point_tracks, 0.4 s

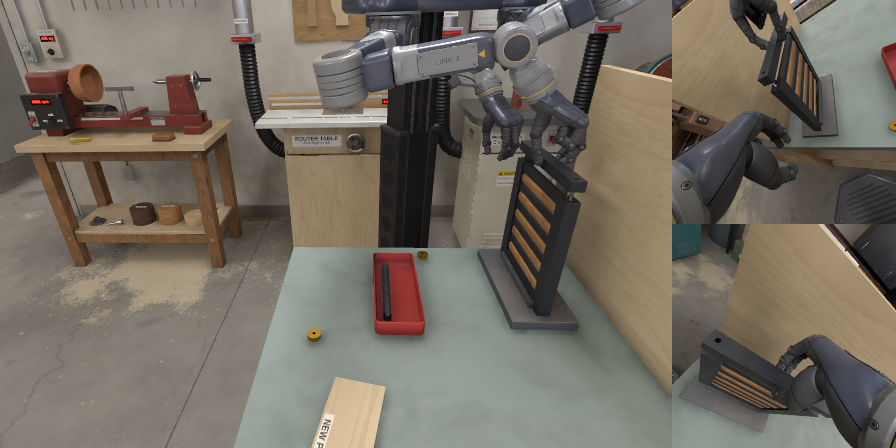R 420 -127 783, 2 88 48, 100 2 -8, 21, tips 15 26 124, 23 62 125, 6 63 125, -10 43 56, -22 42 51. L 409 -183 1027, 3 88 47, -44 -41 80, 33, tips 15 -23 124, 23 -71 125, 6 -70 125, -10 -41 66, -22 -39 59. Base. Camera 578, -3 -88 -47
0: (565.6, 94.4, 0.726)
1: (539.1, 157.7, 0.784)
2: (560.8, 157.9, 0.781)
3: (0.015, 0.026, 0.124)
4: (0.023, 0.062, 0.125)
5: (0.006, 0.063, 0.125)
6: (-0.010, 0.043, 0.056)
7: (-0.022, 0.042, 0.051)
10: (502.3, 103.6, 0.971)
11: (486.8, 148.7, 1.048)
12: (502.6, 154.3, 1.006)
13: (0.015, -0.023, 0.124)
14: (0.023, -0.071, 0.125)
15: (0.006, -0.070, 0.125)
16: (-0.010, -0.041, 0.066)
17: (-0.022, -0.039, 0.059)
base: (0.000, 0.000, 0.000)

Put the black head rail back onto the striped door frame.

0: (565.3, 96.2, 0.727)
1: (542.9, 159.3, 0.785)
2: (556.7, 159.5, 0.783)
3: (0.016, 0.045, 0.119)
4: (0.022, 0.052, 0.122)
5: (0.006, 0.053, 0.122)
6: (-0.011, 0.043, 0.055)
10: (502.3, 103.6, 0.971)
11: (486.7, 148.6, 1.049)
12: (502.6, 154.3, 1.006)
16: (-0.010, -0.041, 0.065)
